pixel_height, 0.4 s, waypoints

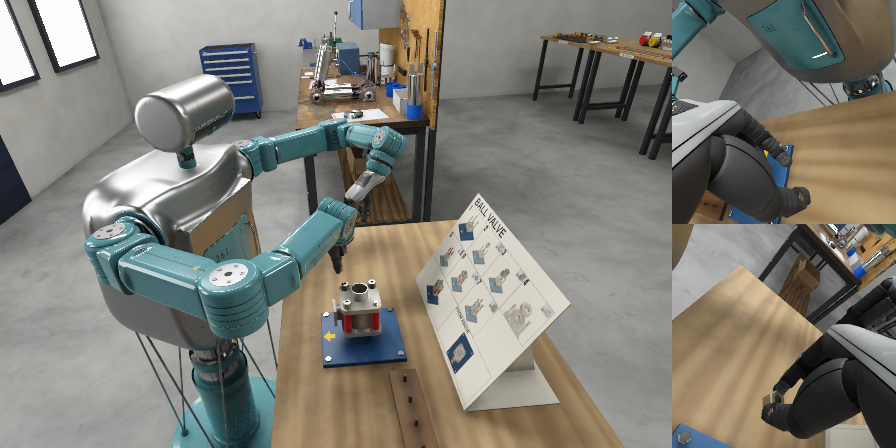R -26 595 815, 0 100 0, 11 0 99, 4, tips 15 34 124, 15 61 125, 7 45 63. L 31 552 954, 0 100 0, 74 0 67, 15, tips 15 -26 124, 15 -68 126, 6 -44 74. Base. Camera 740, -3 51 86, 100 5 0

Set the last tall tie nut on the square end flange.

R361272188500485500496t501508497i501491497m500499501 L358220188500500500499t501499500i500500500m500501500 B500500500
